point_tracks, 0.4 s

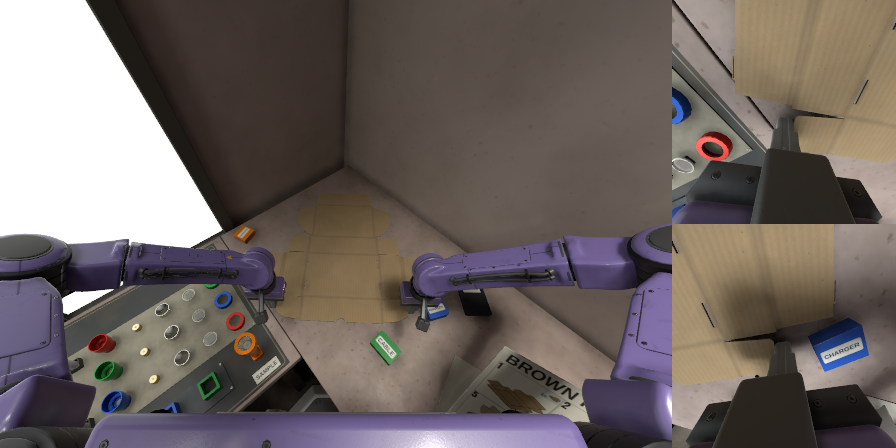R 214 240 719, 0 62 79, 100 3 -3, 0. L -183 227 731, 0 62 79, 100 3 -2, 0. Base. Head 0 52. Camera 735, 0 -62 -79
0: (421.0, 289.6, 0.625)
1: (406.2, 306.5, 0.720)
2: (413.2, 306.8, 0.719)
10: (263.0, 283.5, 0.637)
11: (275.6, 301.2, 0.731)
12: (268.8, 300.9, 0.731)
base: (0.000, 0.000, 0.000)
head: (0.001, 0.907)

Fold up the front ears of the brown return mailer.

0: (413.7, 281.3, 0.589)
1: (397.0, 300.1, 0.683)
2: (404.4, 300.5, 0.684)
10: (270.8, 276.0, 0.599)
11: (285.4, 295.5, 0.692)
12: (278.3, 295.4, 0.694)
